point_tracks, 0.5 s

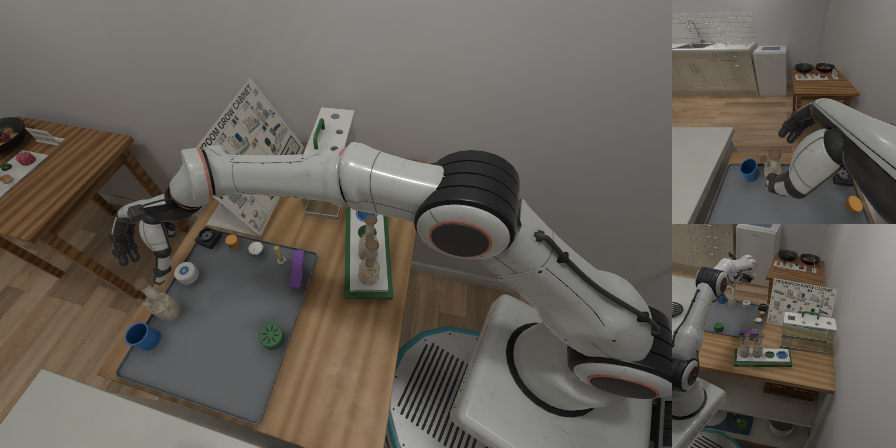R -411 89 645, -26 88 41, -86 -40 32, 74, tips 21 20 177, 34 116 178, 9 115 178, -14 57 94, -31 56 84. Base. Camera 791, -4 -57 -82
0: (143.2, 215.1, 0.596)
1: (158.0, 274.9, 0.630)
2: (129.1, 255.2, 0.660)
3: (0.021, 0.020, 0.177)
4: (0.034, 0.116, 0.178)
5: (0.009, 0.115, 0.178)
6: (-0.014, 0.057, 0.094)
7: (-0.031, 0.056, 0.084)
base: (0.000, 0.000, 0.000)

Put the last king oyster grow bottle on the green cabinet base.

0: (146.7, 248.1, 0.665)
1: (158.2, 299.2, 0.701)
2: (135.0, 282.7, 0.727)
3: (0.022, 0.031, 0.176)
4: (0.033, 0.109, 0.178)
5: (0.009, 0.108, 0.177)
6: (-0.014, 0.057, 0.091)
7: (-0.030, 0.056, 0.083)
